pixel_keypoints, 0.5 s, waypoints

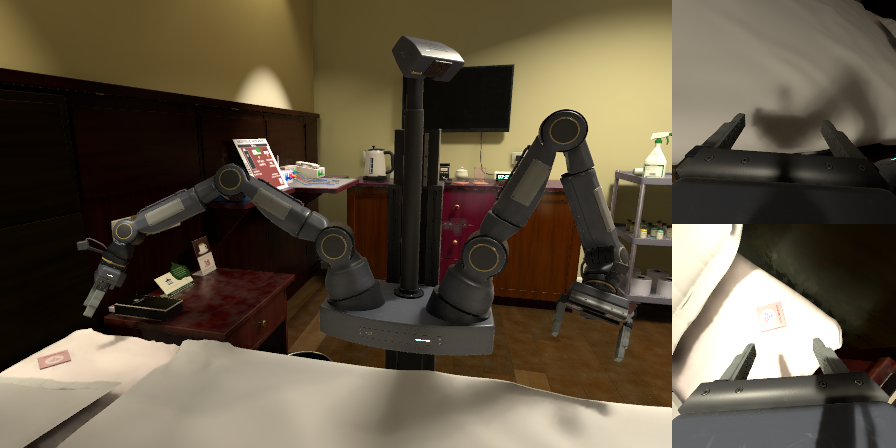R -664 223 1117, -43 90 -13, -51 -12 85, 82. L 524 246 866, -48 75 -46, -87 -33 36, 110. Base. Camera 559, -1 -98 -21

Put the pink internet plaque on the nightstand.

R266567473247639472239621464 L759603500
